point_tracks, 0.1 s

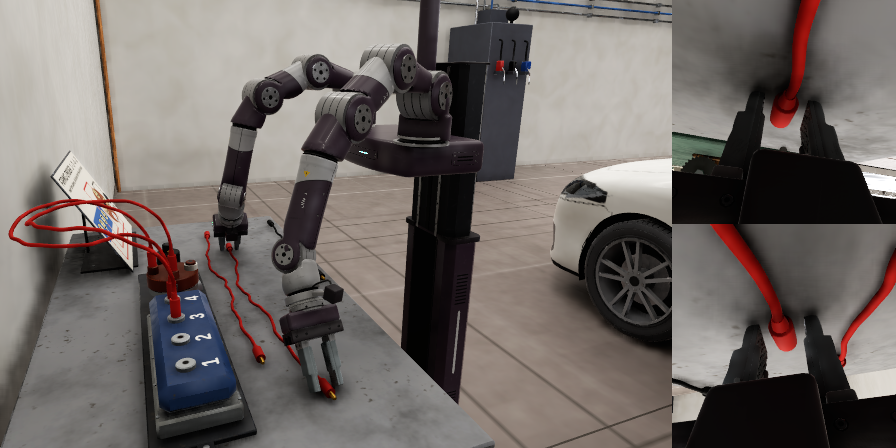R -322 63 1465, -20 62 76, -95 7 -31, 32. L -19 265 818, 25 93 -25, 88 -12 46, 32. Base. Camera 510, 2 -96 -29
0: (229.7, 219.0, 1.374)
1: (237.0, 243.3, 1.473)
2: (219.4, 244.7, 1.457)
10: (306.9, 310.6, 0.848)
11: (337.4, 376.4, 0.830)
12: (310.1, 384.5, 0.807)
base: (0.000, 0.000, 0.000)

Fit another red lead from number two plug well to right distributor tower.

0: (229.8, 218.8, 1.375)
1: (231.8, 243.5, 1.469)
2: (225.0, 244.1, 1.463)
10: (306.8, 310.9, 0.848)
11: (329.1, 379.2, 0.823)
12: (318.5, 382.3, 0.814)
